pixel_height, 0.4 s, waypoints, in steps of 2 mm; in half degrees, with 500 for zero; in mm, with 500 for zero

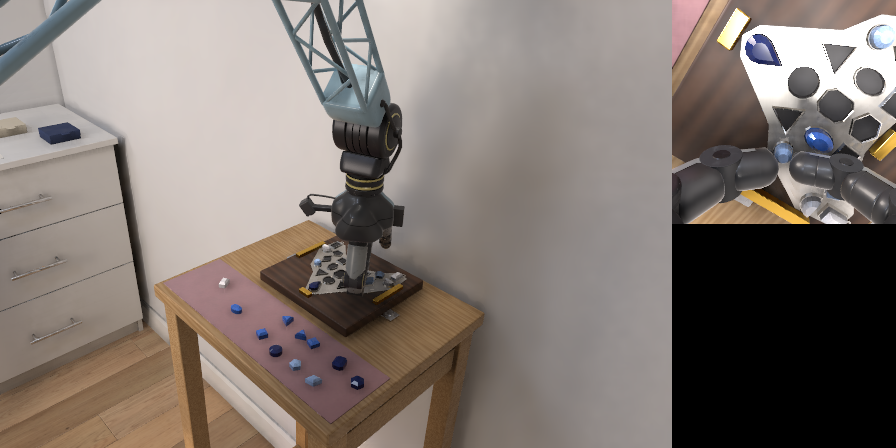R 57 534 772, 1 100 0, 20 0 98, 7, tips 0 -16 158, 30 124 157, 0 14 160, -30 125 157. Camera 1449, 2 48 88, 100 -3 0

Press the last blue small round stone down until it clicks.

R359280459500500500493t500507500i500500500m500493500r500500500
